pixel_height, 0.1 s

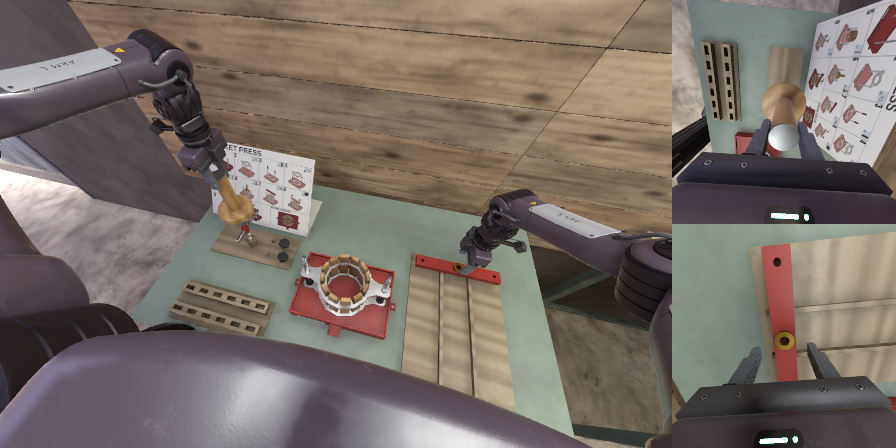R 418 710 354, 0 100 0, -25 0 -97, 66. L -312 455 468, 0 100 0, 26 0 97, 38. Base. Camera 795, 0 82 58, 100 0 0

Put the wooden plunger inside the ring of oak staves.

R463260085500500500500 L236182342500500500462
